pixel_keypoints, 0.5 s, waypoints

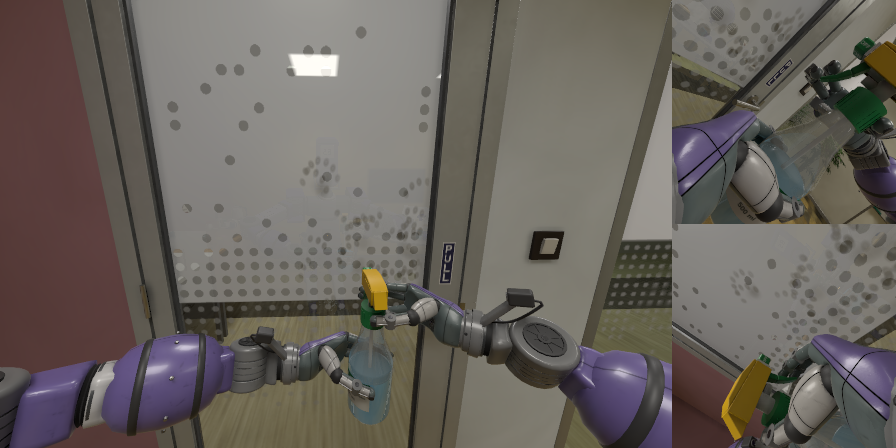R 60 135 375, -99 3 -10, -10 -23 97, 64, tips 15 7 125, 23 82 126, 6 91 125, -10 40 66. L 68 254 381, 85 24 -48, -52 21 -83, 61, tips 14 -11 124, 21 -89 127, 4 -86 125, -13 -88 121. Base. Head 10 12. Camera 646, 0 -98 -21

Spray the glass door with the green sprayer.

R602612501539631545531605460t503550485i497469493m499469494r500500495 L482668499531742517546699483t505451484i499522500m501521495r501508499 B500500500 E499504
